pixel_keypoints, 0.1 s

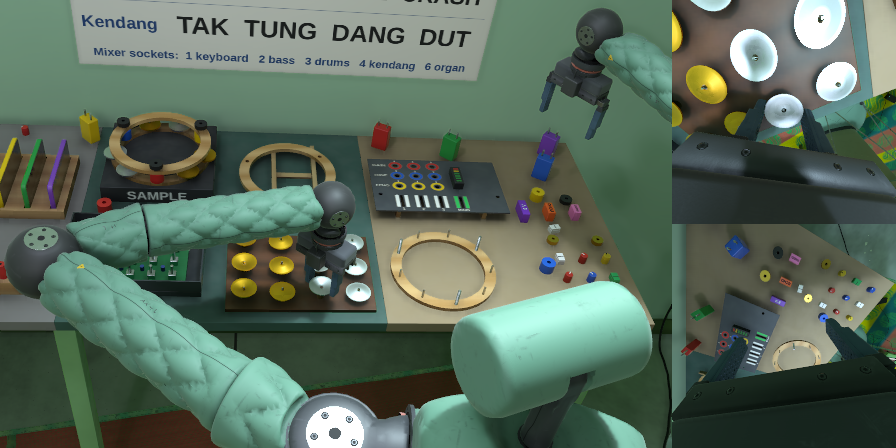R 494 -223 1634, -10 73 67, 66 56 -51, 110. L -28 118 1542, -10 74 67, 81 45 -37, 50. Base. Camera 1166, 10 -74 -67

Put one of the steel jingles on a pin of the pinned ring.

R746270500 L497505492503581494479560492 B500500500
